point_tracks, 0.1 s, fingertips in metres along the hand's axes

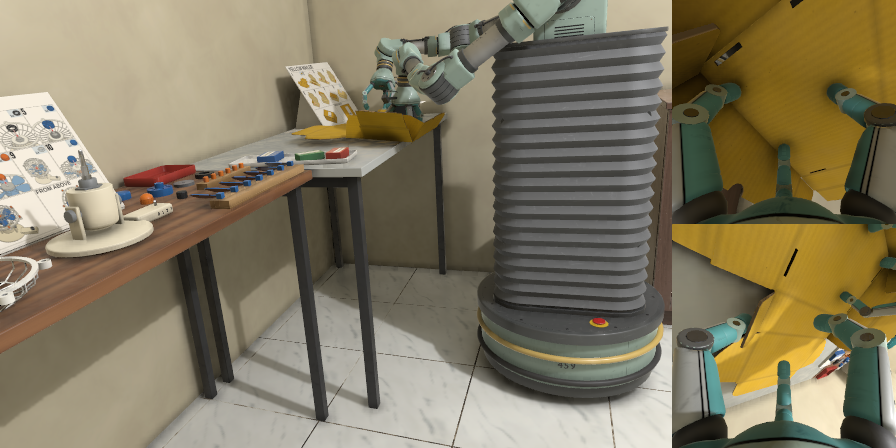R 161 -427 1928, -13 97 -20, -39 -24 -89, 76, tips 0 -47 147, 39 23 146, -39 22 147. L 232 -309 1751, 2 94 33, -91 -12 39, 105, tips 0 61 146, 53 -31 147, -53 -30 147. Base. Camera 1029, -10 -95 -30
0: (382.3, 77.6, 1.952)
1: (382.6, 112.9, 1.970)
2: (374.5, 101.6, 1.885)
3 thumb: (0.000, -0.047, 0.147)
4 index: (0.039, 0.023, 0.146)
5 middle: (-0.039, 0.022, 0.147)
10: (405.0, 94.2, 1.712)
11: (386.3, 130.0, 1.776)
12: (422.4, 131.8, 1.727)
13 thumb: (0.000, 0.061, 0.146)
14 index: (0.053, -0.031, 0.147)
15 middle: (-0.053, -0.030, 0.147)
base: (0.000, 0.000, 0.000)

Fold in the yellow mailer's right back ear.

0: (378.4, 77.1, 1.926)
1: (378.8, 112.9, 1.944)
2: (370.4, 101.5, 1.859)
3 thumb: (0.000, -0.045, 0.147)
5 middle: (-0.040, 0.023, 0.147)
10: (401.5, 96.9, 1.717)
11: (386.1, 134.1, 1.778)
12: (421.7, 132.8, 1.727)
13 thumb: (0.000, 0.059, 0.147)
14 index: (0.050, -0.026, 0.148)
15 middle: (-0.056, -0.030, 0.147)
